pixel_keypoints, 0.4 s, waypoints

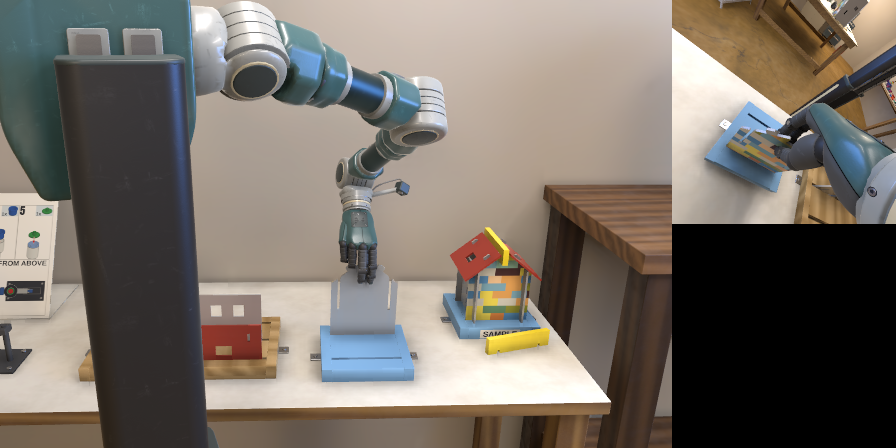R 61 110 1272, -1 96 29, 6 29 -96, 0, tips 15 40 124, 25 53 125, 5 53 124, -10 40 58, -21 40 53. Base. Camera 673, 1 -95 -32

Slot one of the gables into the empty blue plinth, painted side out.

R528498499526577500527582500t503526487i497488495m500488494r500500500l500500501 B500500499
